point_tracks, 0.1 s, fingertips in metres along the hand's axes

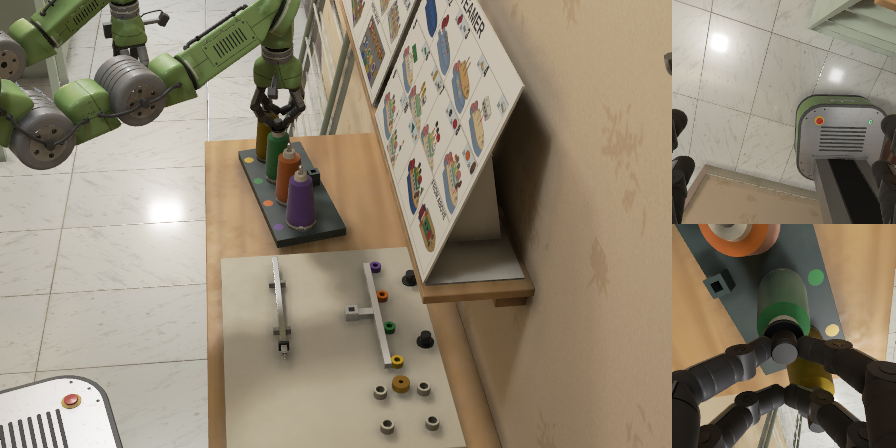R -113 -215 1882, -2 67 74, -100 -5 2, 12, tips 18 -13 146, 18 15 145, -18 6 143, -18 -6 143. L -440 -320 2059, -1 79 61, 38 57 -73, 126, tips 18 74 147, 18 -74 147, -18 -74 147, -18 74 147. Base. Camera 1144, 1 -79 -61
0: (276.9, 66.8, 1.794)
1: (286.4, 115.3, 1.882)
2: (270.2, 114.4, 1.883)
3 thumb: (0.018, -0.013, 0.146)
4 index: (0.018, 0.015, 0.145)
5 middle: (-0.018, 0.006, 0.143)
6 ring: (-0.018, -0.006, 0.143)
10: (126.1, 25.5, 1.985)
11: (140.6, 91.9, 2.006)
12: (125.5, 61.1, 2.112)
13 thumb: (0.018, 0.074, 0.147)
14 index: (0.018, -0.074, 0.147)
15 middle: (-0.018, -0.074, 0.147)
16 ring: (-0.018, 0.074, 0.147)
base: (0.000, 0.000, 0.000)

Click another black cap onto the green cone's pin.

0: (277.5, 68.7, 1.796)
1: (283.3, 116.9, 1.885)
2: (273.3, 116.3, 1.885)
3 thumb: (0.018, -0.004, 0.142)
4 index: (0.018, 0.001, 0.140)
5 middle: (-0.018, 0.000, 0.140)
6 ring: (-0.018, 0.000, 0.140)
10: (127.4, 25.7, 1.987)
11: (141.8, 92.1, 2.007)
12: (126.6, 61.3, 2.113)
